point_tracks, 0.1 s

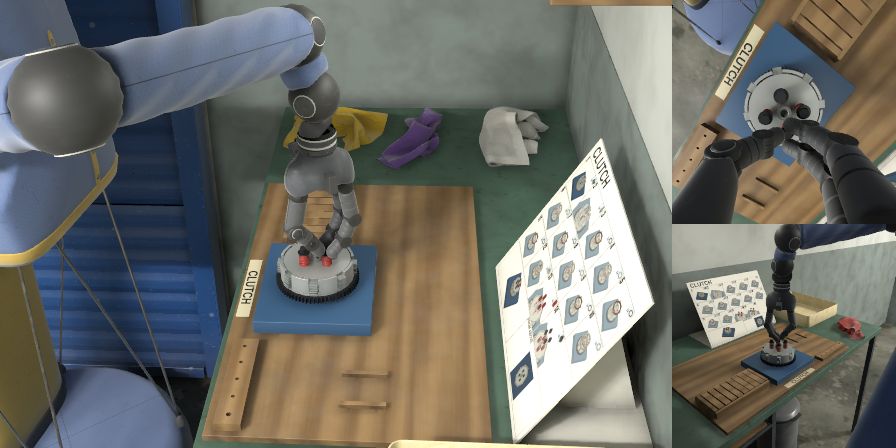R -20 32 1532, 4 83 56, 89 -29 36, 0, tips 0 -10 176, 15 8 179, -15 9 178. Base. Camera 1805, -3 -83 -56
0: (318.5, 179.3, 1.465)
1: (316.8, 244.6, 1.529)
2: (327.8, 241.0, 1.536)
3: (0.000, -0.010, 0.176)
4: (0.015, 0.008, 0.179)
5: (-0.015, 0.009, 0.178)
base: (0.000, 0.000, 0.000)

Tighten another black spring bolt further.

0: (317.9, 178.5, 1.467)
1: (315.6, 242.6, 1.533)
2: (327.9, 241.6, 1.534)
3: (0.000, -0.011, 0.175)
4: (0.015, 0.010, 0.177)
5: (-0.015, 0.010, 0.177)
